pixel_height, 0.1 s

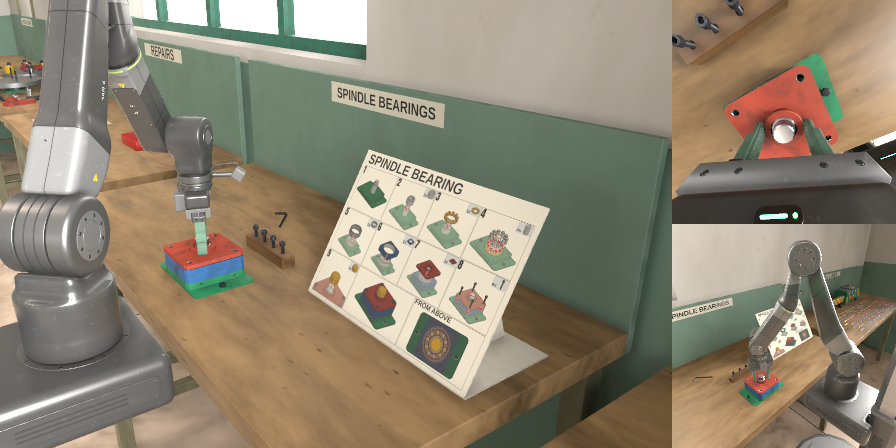R -285 505 1190, 0 100 0, 21 0 -98, 55. Base. Camera 576, -1 37 93, 100 2 0

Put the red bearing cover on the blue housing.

R201243067500500500490 B500500500
